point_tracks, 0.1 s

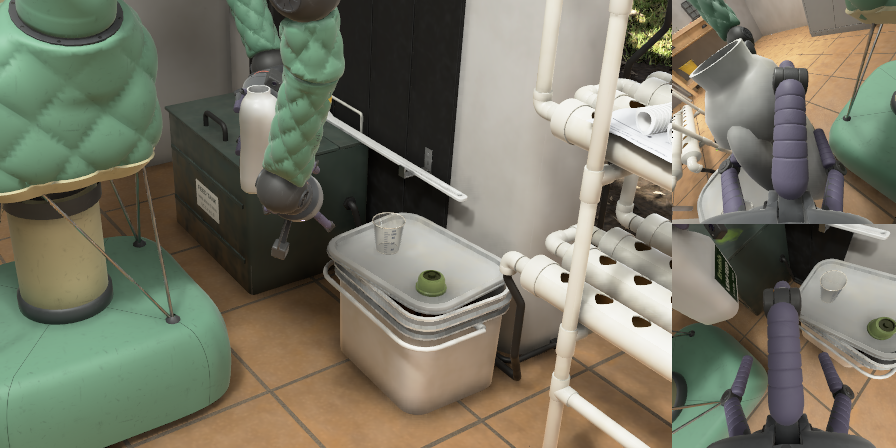R -50 -39 1643, 13 6 99, 96 -26 -11, 102. L -152 -167 1695, -8 63 -78, -100 -8 4, 94. Camera 1187, 2 -87 -49
0: (295.1, 194.8, 1.524)
1: (273.8, 209.9, 1.650)
2: (339.8, 192.0, 1.636)
10: (261.0, 97.1, 1.788)
11: (220.7, 129.1, 1.697)
12: (282.6, 133.7, 1.693)

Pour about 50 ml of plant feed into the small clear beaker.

0: (271.3, 178.5, 1.511)
1: (248.4, 176.2, 1.636)
2: (316.6, 167.5, 1.622)
10: (261.0, 96.8, 1.788)
11: (223.2, 129.1, 1.697)
12: (280.1, 133.2, 1.693)
